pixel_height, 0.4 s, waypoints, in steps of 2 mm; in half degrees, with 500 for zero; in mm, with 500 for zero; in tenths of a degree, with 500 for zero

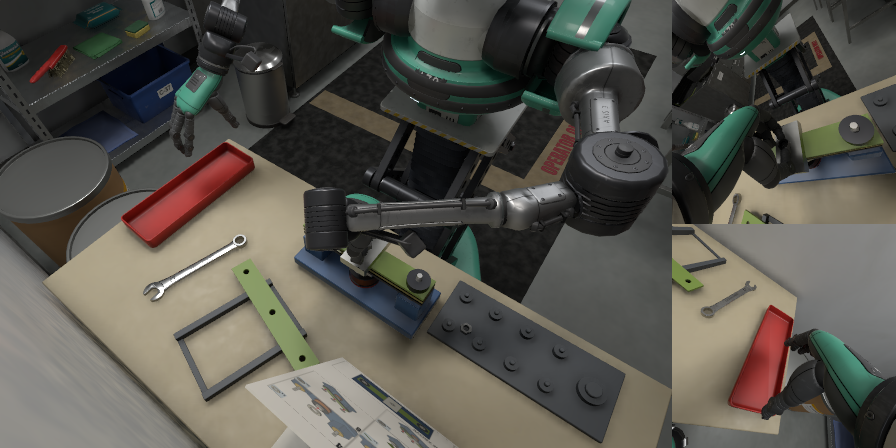R -277 587 669, 1 100 -1, -74 1 -67, 96, tips 15 -12 123, 21 106 124, 4 106 125, -13 107 122, -28 104 102. L 31 585 388, 1 100 0, -37 0 -93, 6, tips 18 -32 106, 18 -61 108, 7 -44 74, -10 -40 66, -22 -39 59. Base. Camera 1542, -2 80 60, 100 3 0

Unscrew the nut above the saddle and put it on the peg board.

R210135478 L364247478500404500494t501487494i502515492m500500495r500500495l501499497 B500500500
